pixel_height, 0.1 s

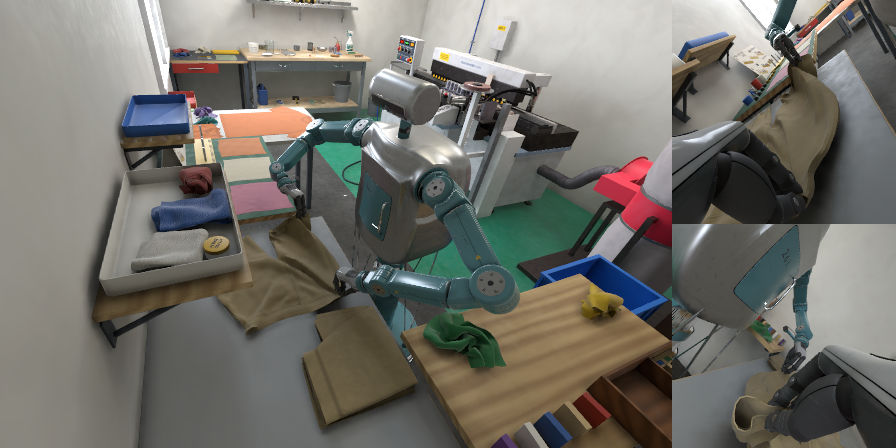R -87 772 1094, 28 86 -43, 48 -51 -71, 0, tips 15 39 125, 22 52 126, 3 47 126. L 79 809 723, -18 97 15, 75 23 -63, 0, tips 16 -32 123, 21 -42 123, 5 -42 123. Base. Camera 860, 4 59 80, 100 -7 0

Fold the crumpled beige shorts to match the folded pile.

R300217073507490505500t504535482i496477489m502489494 L341290051499500499500t503474489i497515491m500505497 B500500500
